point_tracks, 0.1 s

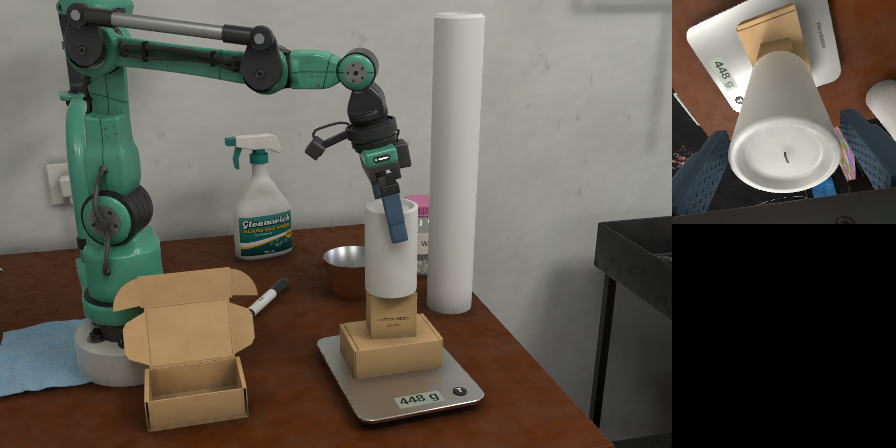R 65 -6 857, 23 91 34, -10 -33 94, 76. Camera 1293, -2 -94 -33
0: (368.8, 120.1, 0.816)
1: (397.8, 231.9, 0.812)
2: (383.4, 205.7, 0.902)

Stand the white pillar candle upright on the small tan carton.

0: (361.1, 86.5, 0.802)
1: (390.4, 200.1, 0.798)
2: (376.6, 176.7, 0.888)
